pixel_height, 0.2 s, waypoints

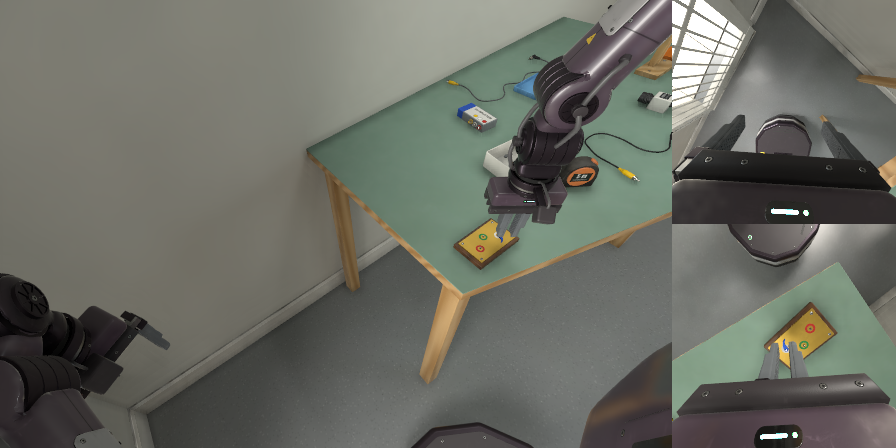R 269 537 396, 0 100 0, -100 0 9, 13. L -339 450 118, 0 100 0, 42 0 91, 110. Base. Camera 595, -9 77 63, 99 12 0

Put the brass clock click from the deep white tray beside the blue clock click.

R509221069500517500500 L128382146500500500500 B500500500
